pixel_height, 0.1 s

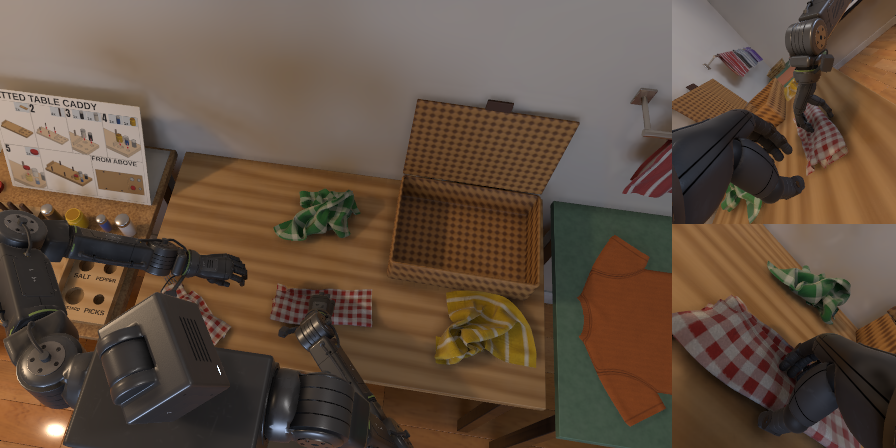R -43 1406 447, 0 100 0, 10 0 100, 51, tips 13 8 105, 17 71 105, 3 71 105, -11 72 102, -23 74 92. L -244 1289 492, 31 95 1, -95 31 -3, 27, tips 13 -20 104, 17 -59 105, 3 -59 105, -10 -59 102, -23 -61 92. Base. Camera 1420, 1 89 45, 100 -1 0

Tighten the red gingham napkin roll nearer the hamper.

R316314014500500500499t500502500i500497500m500497500r500497500l500498500 L233282132500500500501t500501500i500499500m500500500r500500500l501501500 B500500500
